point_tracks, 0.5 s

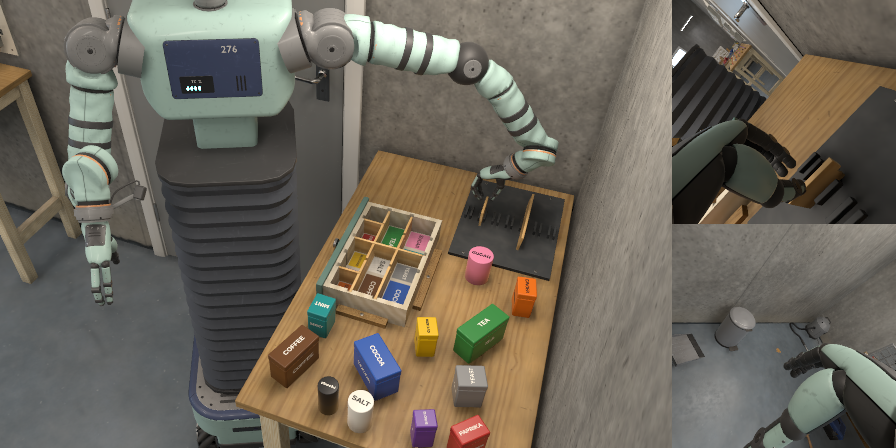R -413 102 1172, -1 74 68, 8 68 -73, 81, tips 13 -10 103, 18 89 104, 3 90 105. L 390 -73 1649, -2 74 67, 93 26 -26, 14, tips 13 -26 105, 17 -52 105, 4 -52 105. Base. Camera 1136, 1 -74 -68
0: (94.1, 230.8, 1.091)
1: (114.9, 258.6, 1.209)
2: (105.2, 299.1, 1.136)
3: (0.013, -0.010, 0.103)
4: (0.018, 0.089, 0.104)
5: (0.003, 0.090, 0.105)
10: (494.2, 157.0, 1.569)
11: (492.0, 196.2, 1.645)
12: (479.1, 193.0, 1.654)
13: (0.013, -0.026, 0.105)
14: (0.017, -0.052, 0.105)
15: (0.004, -0.052, 0.105)
base: (0.000, 0.000, 0.000)

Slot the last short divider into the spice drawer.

0: (93.7, 231.1, 1.091)
1: (114.7, 258.9, 1.209)
2: (104.9, 299.4, 1.135)
10: (494.6, 159.2, 1.575)
11: (492.7, 198.0, 1.652)
12: (479.8, 194.9, 1.661)
14: (0.018, -0.052, 0.105)
